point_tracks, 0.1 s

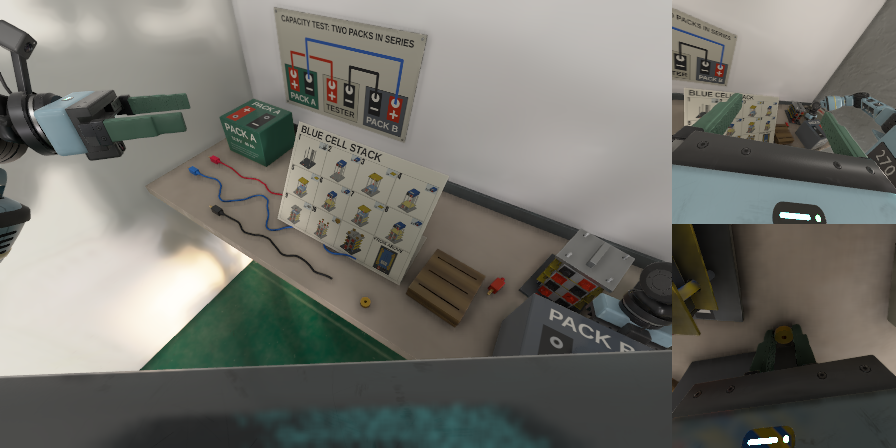R 543 262 590, -13 79 61, 85 41 -34, 23. L -208 -147 365, 93 -22 28, 36 53 -77, 110. Base. Camera 634, 0 -66 -75
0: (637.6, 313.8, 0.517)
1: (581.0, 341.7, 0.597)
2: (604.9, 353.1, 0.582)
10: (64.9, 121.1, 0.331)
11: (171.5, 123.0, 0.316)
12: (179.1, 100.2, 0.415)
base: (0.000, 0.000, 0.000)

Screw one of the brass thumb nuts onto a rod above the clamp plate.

0: (639.7, 312.8, 0.514)
1: (584.9, 342.1, 0.592)
2: (604.0, 351.2, 0.580)
